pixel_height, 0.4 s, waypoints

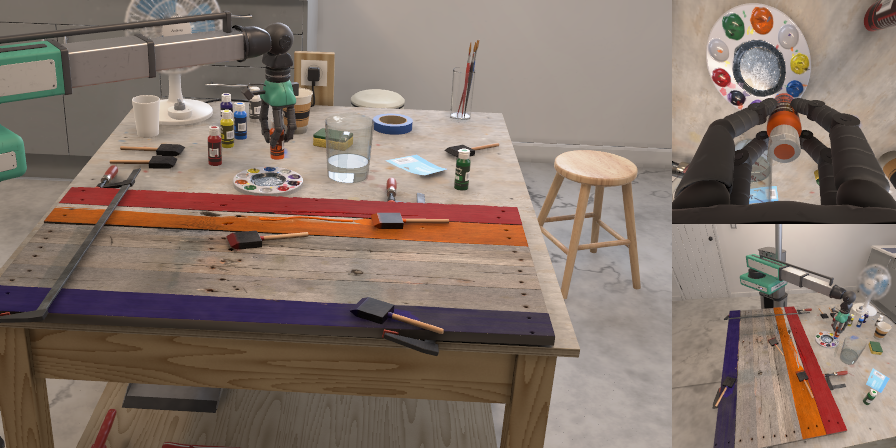R -121 777 2141, 0 100 1, -47 0 88, 13, tips 19 -14 146, 18 15 146, -18 6 144, -18 -6 144. Camera 874, 1 42 91, 100 -3 0

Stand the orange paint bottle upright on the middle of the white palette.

R268145097499505500487t498514494i501481492m501498499r501503499
